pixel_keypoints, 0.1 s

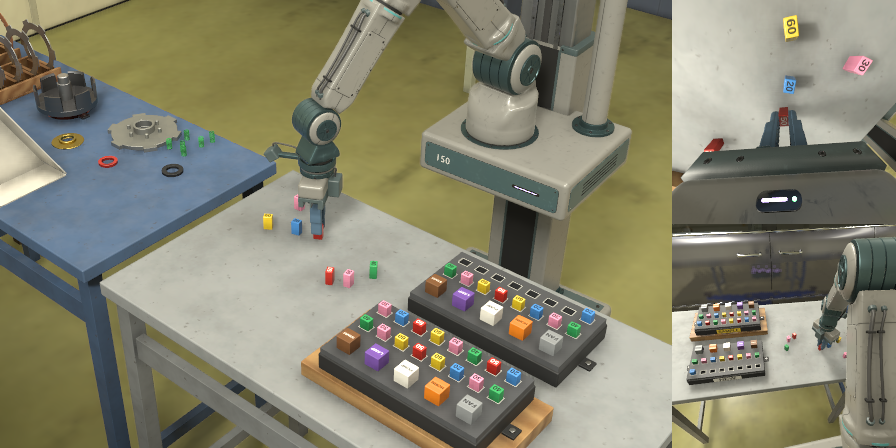R -34 2 1896, 0 83 56, 22 -55 81, 12. Camera 1107, 0 -82 -57

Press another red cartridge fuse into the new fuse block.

R486405489486491492487482487
